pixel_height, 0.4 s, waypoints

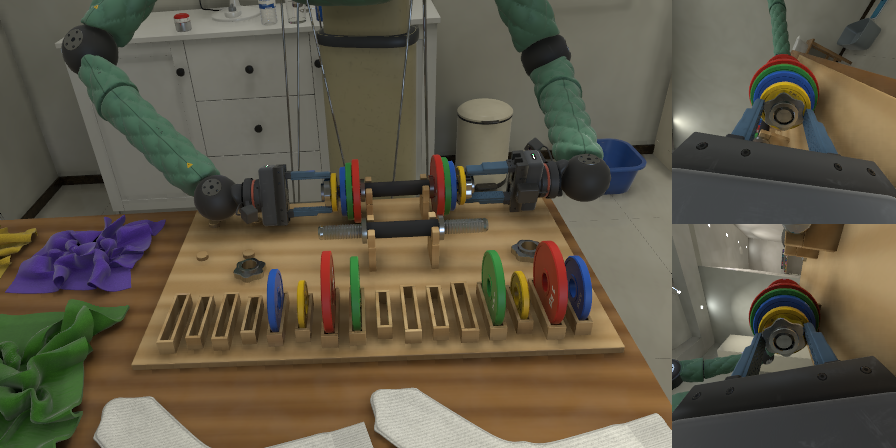R -58 538 959, 100 0 -3, -1 94 -34, 55. L 216 538 956, -100 1 2, 1 98 17, 55. Camera 613, -4 54 84, 100 7 0

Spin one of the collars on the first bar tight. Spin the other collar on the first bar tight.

R325191076548500499488 L470183075452500502489
